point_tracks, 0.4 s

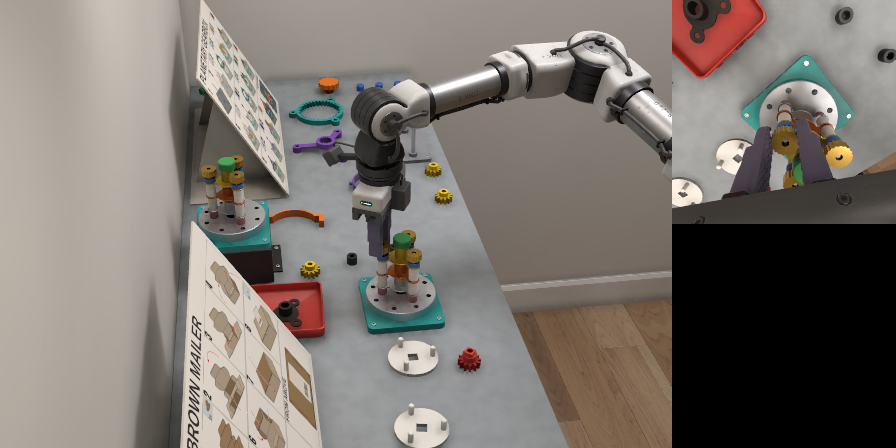R 68 30 1430, 3 84 55, 38 -52 77, 23. Base. Camera 1740, -3 -83 -55
0: (378.4, 176.1, 1.364)
1: (373.8, 249.8, 1.413)
2: (383.3, 235.1, 1.446)
base: (0.000, 0.000, 0.000)

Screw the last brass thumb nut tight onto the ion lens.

0: (378.4, 176.0, 1.364)
1: (369.7, 251.8, 1.409)
2: (386.9, 233.0, 1.451)
